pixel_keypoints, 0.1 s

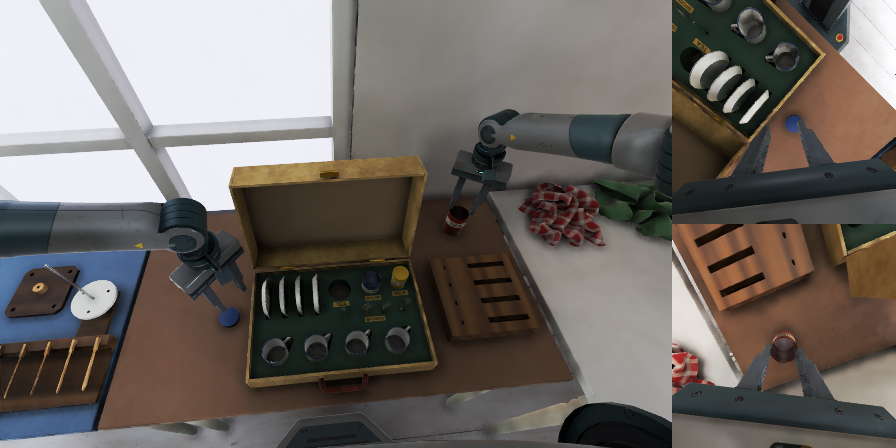R 358 -50 903, 0 60 80, -91 -33 25, 46. L -237 161 720, 4 61 79, -58 65 -48, 50. Base. Head -5 53. Camera 802, 0 -60 -80

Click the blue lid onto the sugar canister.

R640426500 L369588553374639550397607546 B500500500
